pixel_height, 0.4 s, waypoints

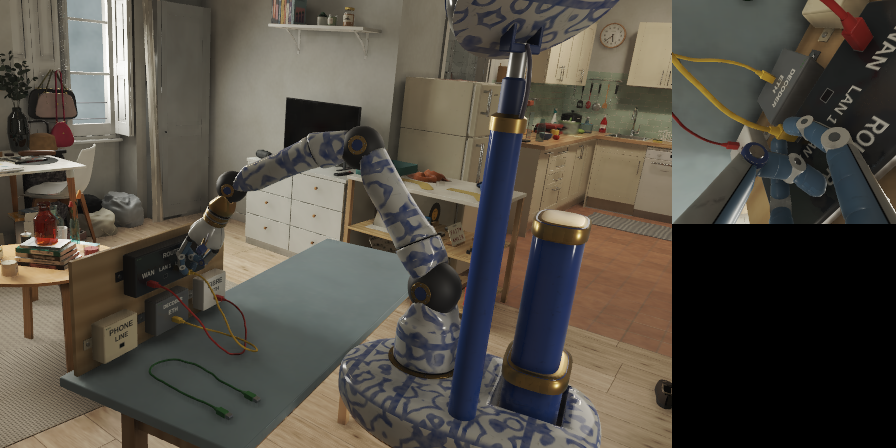R -328 524 1337, -42 90 13, -81 -44 40, 19, tips 0 28 102, 13 0 147, -11 0 146. Base. Camera 710, 2 27 96, 100 -8 0

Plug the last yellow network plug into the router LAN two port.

R189267185500500500499t500500500i508505500m492505500 B500500500
